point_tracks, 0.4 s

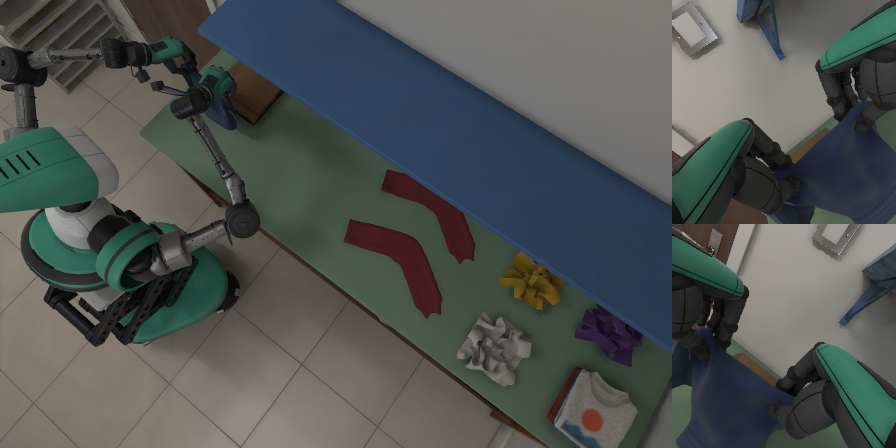R -344 -407 1156, 0 -6 100, 40 -92 -5, 3, tips 16 29 123, 21 47 125, 4 47 125, -13 48 122, -27 49 110. L -433 -469 1175, 32 18 93, -73 67 12, 3, tips 17 -30 123, 21 -48 125, 4 -48 126, -13 -48 122, -28 -49 109. Base. Camera 1219, 0 -27 -96
0: (206.4, 73.3, 1.036)
1: (218.1, 89.9, 1.156)
2: (221.1, 82.8, 1.155)
3: (0.016, 0.029, 0.123)
4: (0.021, 0.047, 0.125)
5: (0.004, 0.047, 0.125)
6: (-0.013, 0.048, 0.122)
7: (-0.027, 0.049, 0.110)
10: (163.1, 44.1, 1.063)
11: (189.4, 70.9, 1.176)
12: (194.6, 65.4, 1.173)
13: (0.017, -0.030, 0.123)
14: (0.021, -0.048, 0.125)
15: (0.004, -0.048, 0.126)
16: (-0.013, -0.048, 0.122)
17: (-0.028, -0.049, 0.109)
base: (0.000, 0.000, 0.000)

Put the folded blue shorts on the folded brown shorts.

0: (207.6, 73.6, 1.038)
1: (219.4, 89.8, 1.158)
2: (221.9, 83.5, 1.157)
3: (0.020, 0.068, 0.105)
4: (0.018, 0.026, 0.113)
5: (0.005, 0.036, 0.119)
6: (-0.012, 0.047, 0.121)
10: (164.4, 44.3, 1.065)
11: (190.9, 70.5, 1.178)
12: (195.4, 65.8, 1.176)
13: (0.020, -0.068, 0.106)
14: (0.018, -0.025, 0.113)
15: (0.005, -0.036, 0.119)
16: (-0.013, -0.047, 0.122)
17: (-0.028, -0.050, 0.109)
